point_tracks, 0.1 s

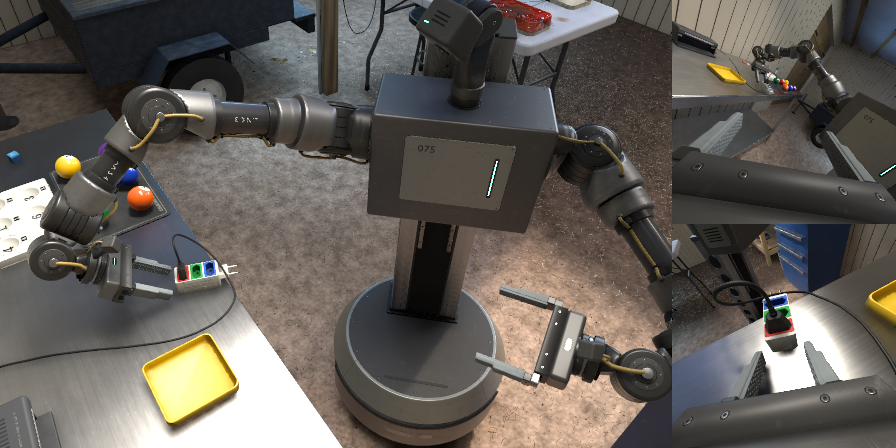R -339 114 1064, 78 27 56, 26 67 -69, 54. L 252 159 851, -88 -28 39, 43 -82 38, 110. Camera 1696, 0 -72 -69
0: (101.2, 267.3, 0.997)
1: (162.8, 267.2, 1.090)
2: (164.3, 295.2, 1.039)
10: (574.5, 352.1, 0.804)
11: (507.4, 288.3, 0.876)
12: (481.2, 361.4, 0.826)

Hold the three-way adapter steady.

0: (112.9, 267.3, 1.006)
1: (174.3, 265.2, 1.096)
2: (176.3, 292.9, 1.044)
10: (574.4, 352.2, 0.804)
11: (507.4, 288.4, 0.877)
12: (481.2, 361.4, 0.827)
